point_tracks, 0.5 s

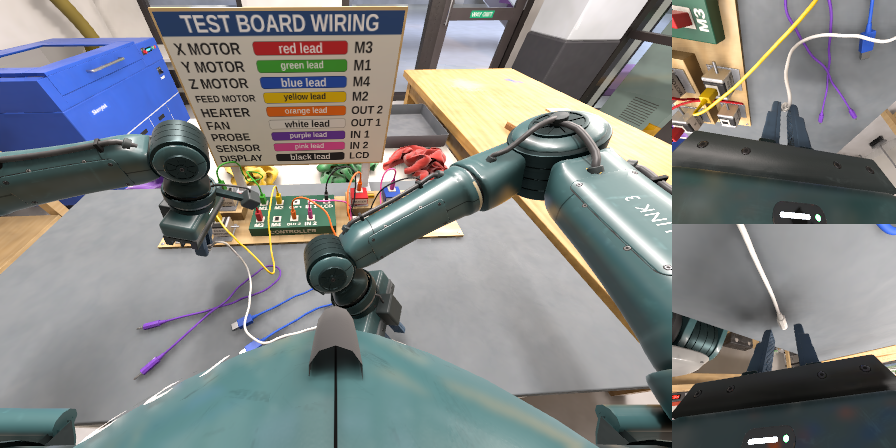R 103 198 402, 55 70 45, 34 -68 65, 29. L -254 43 445, -27 65 71, -3 73 -68, 11. Base. Head 0 47. Camera 463, 0 -68 -73
0: (360.2, 298.7, 0.347)
1: (391.9, 351.6, 0.386)
2: (396.8, 323.6, 0.418)
10: (192.3, 200.5, 0.360)
11: (199.7, 251.6, 0.435)
12: (206.4, 239.0, 0.456)
base: (0.000, 0.000, 0.000)
head: (-0.001, 0.820)

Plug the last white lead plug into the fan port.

0: (360.5, 303.5, 0.358)
1: (392.7, 346.0, 0.406)
2: (394.6, 334.6, 0.419)
10: (192.3, 200.5, 0.360)
11: (200.9, 249.4, 0.438)
12: (205.2, 241.1, 0.452)
head: (0.001, 0.820)
